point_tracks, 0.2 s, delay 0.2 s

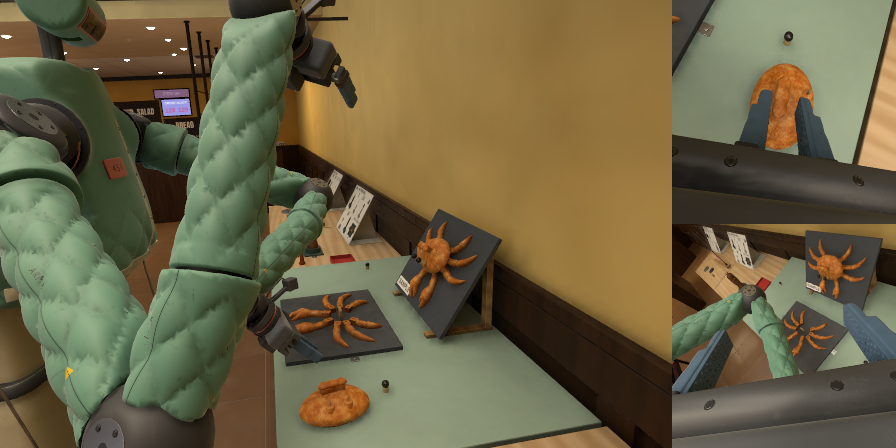R -27 -228 709, 29 21 93, 86 37 -35, 110. L -48 268 870, 68 62 39, 34 21 -92, 25. Camera 1469, -6 -97 -24
0: (292.0, 45.9, 0.597)
1: (288.0, 79.5, 0.732)
2: (352.7, 99.2, 0.686)
10: (269.2, 321.1, 0.823)
11: (315.2, 356.6, 0.850)
12: (309.1, 346.1, 0.890)

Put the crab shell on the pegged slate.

0: (292.0, 45.9, 0.597)
1: (288.0, 79.6, 0.732)
2: (352.7, 99.2, 0.686)
10: (279.4, 330.8, 0.833)
11: (325.0, 366.3, 0.857)
12: (317.9, 354.3, 0.903)
